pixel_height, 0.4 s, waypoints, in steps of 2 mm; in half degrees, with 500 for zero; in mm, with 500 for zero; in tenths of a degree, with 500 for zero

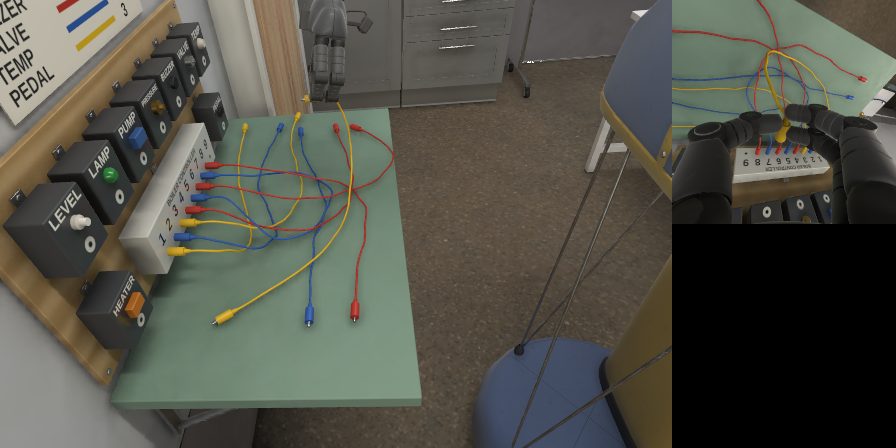R -68 392 786, -20 93 -30, 25 -25 -94, 2, tips 0 -13 159, 15 10 160, -15 14 161. Base. Camera 1410, -6 67 74, 100 9 0

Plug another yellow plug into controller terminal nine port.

R269140463498508494498t500518488i500486492m500483491 B500500500
